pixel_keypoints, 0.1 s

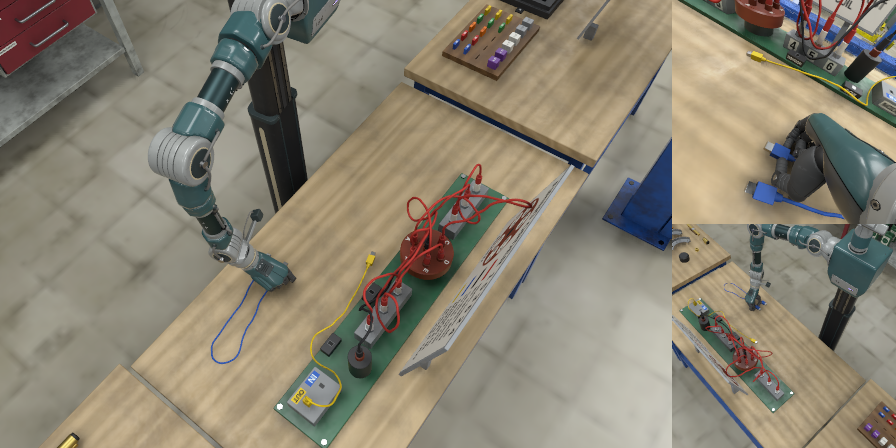R -150 132 1557, 7 24 97, 86 48 -18, 5, tips 19 32 105, 18 61 108, 6 43 71, -10 41 62, -21 39 57. Base. Camera 2181, -5 -53 -85

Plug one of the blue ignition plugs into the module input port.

R435561501440570500446575501t500517492i504481489m500500498r500500497l500501498 B500500500
